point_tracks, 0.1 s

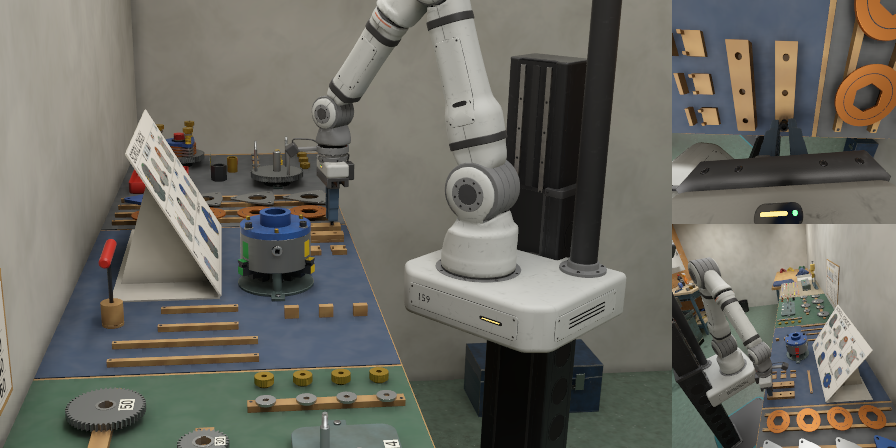R -9 -21 2015, -1 96 29, -22 -28 93, 12. Base. Camera 611, 1 -96 -29
0: (331.5, 158.8, 1.980)
1: (332.5, 215.1, 2.000)
2: (329.4, 211.1, 2.030)
base: (0.000, 0.000, 0.000)

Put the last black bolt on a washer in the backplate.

0: (331.5, 156.1, 1.979)
1: (332.0, 211.7, 2.004)
2: (330.0, 209.2, 2.023)
